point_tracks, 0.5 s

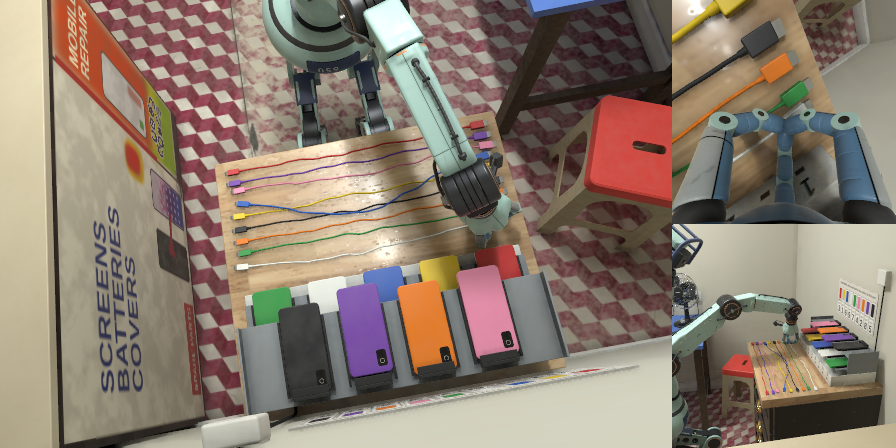R 306 -7 1075, 39 20 90, 61 68 -41, 1, tips 0 -8 131, 7 4 129, -8 6 132. Base. Camera 1054, -7 -28 -96
0: (481.6, 205.7, 0.967)
1: (486.5, 216.0, 1.079)
2: (494.2, 223.1, 1.070)
3: (0.000, -0.008, 0.131)
4: (0.007, 0.004, 0.129)
5: (-0.008, 0.006, 0.132)
base: (0.000, 0.000, 0.000)

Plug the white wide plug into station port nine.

0: (487.1, 196.2, 0.920)
1: (491.9, 208.2, 1.032)
2: (499.6, 215.2, 1.024)
3: (0.000, -0.004, 0.129)
4: (0.005, 0.003, 0.128)
5: (-0.002, 0.001, 0.127)
